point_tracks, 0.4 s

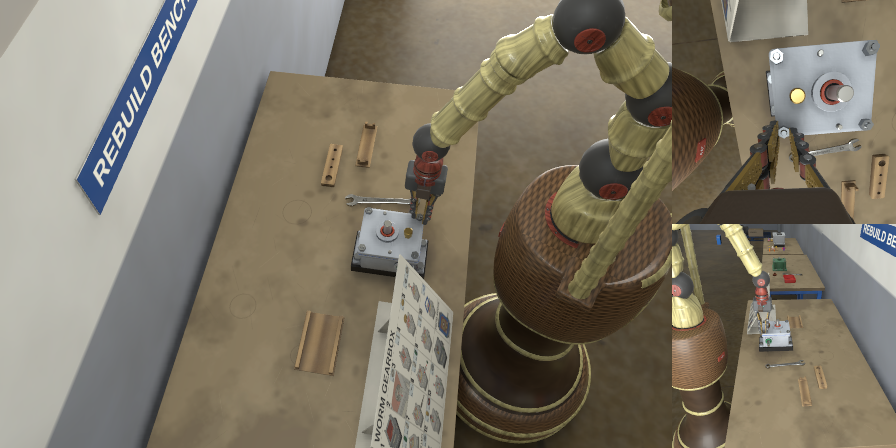R 215 -29 1560, 3 53 85, -97 -17 14, 16. Base. Camera 1465, -4 -53 -85
0: (423.9, 184.1, 1.458)
1: (426.5, 212.8, 1.557)
2: (412.5, 210.4, 1.563)
base: (0.000, 0.000, 0.000)

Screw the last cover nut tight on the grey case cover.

0: (424.7, 184.4, 1.458)
1: (422.7, 214.9, 1.554)
2: (418.7, 209.0, 1.564)
